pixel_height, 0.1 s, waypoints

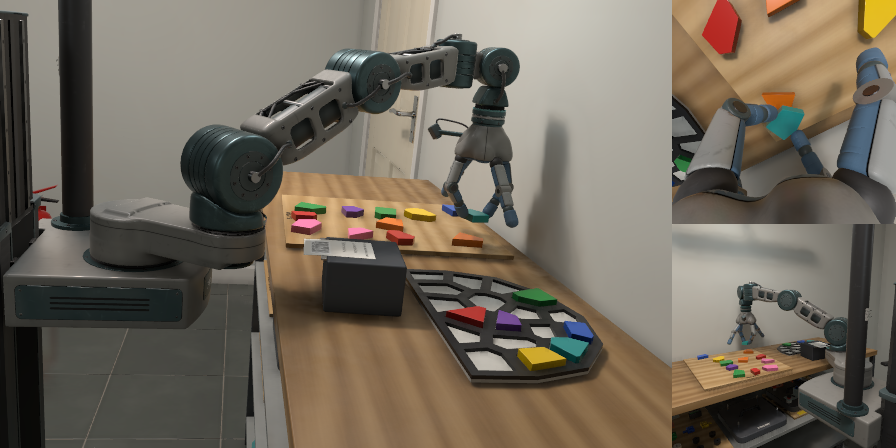R 288 277 1221, 0 100 0, 94 -1 34, 33, tips 0 -25 157, 113 0 146, 0 27 158, -117 0 144. Base. Camera 359, 2 26 97, 100 -9 0

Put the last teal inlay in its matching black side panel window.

R494225081500520501486t500502499i500500500m500496498r500500499 B500500500
